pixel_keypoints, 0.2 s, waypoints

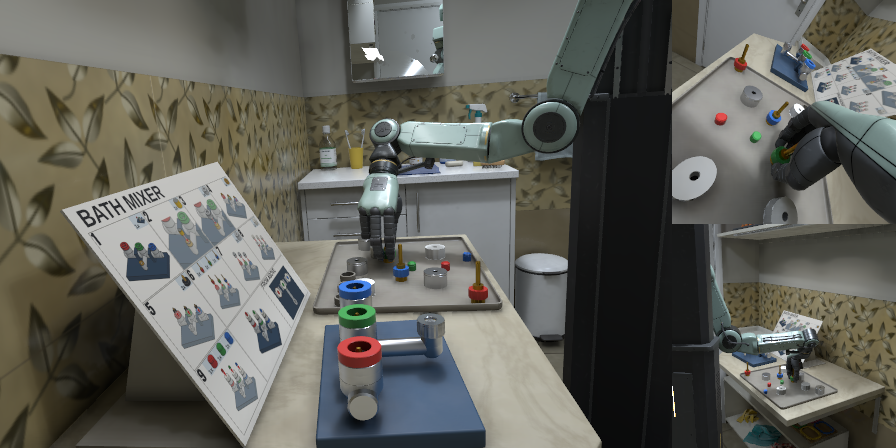R 112 56 1015, 7 97 23, -33 24 -91, 23, tips 20 35 148, 31 78 150, 8 77 149, -14 50 71. Base. Camera 337, -7 -97 -23

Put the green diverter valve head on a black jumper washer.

R547435482551516476548521489t501510498i499494498m500496498r500501498
